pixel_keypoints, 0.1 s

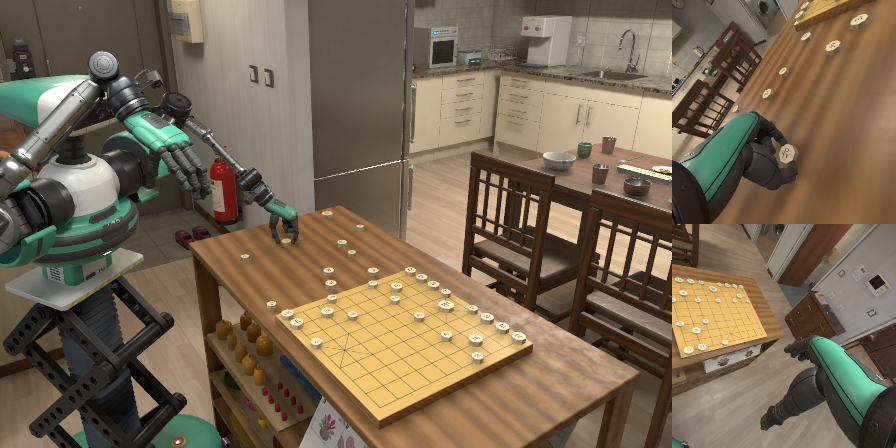R -283 -68 979, 2 92 40, 93 13 -34, 96, tips 15 -12 123, 21 106 124, 4 106 125, -13 107 122, -28 104 102. L -158 50 1739, 2 92 40, -100 -1 8, 19, tips 15 -23 124, 15 -70 125, 6 -44 74, -10 -41 66, -22 -39 60. Base. Camera 751, -2 -92 -40

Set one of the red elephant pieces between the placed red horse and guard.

R332342500 L447469500445521500454521500t500496500i500503500m500500499r500500500l500500500 B500500500
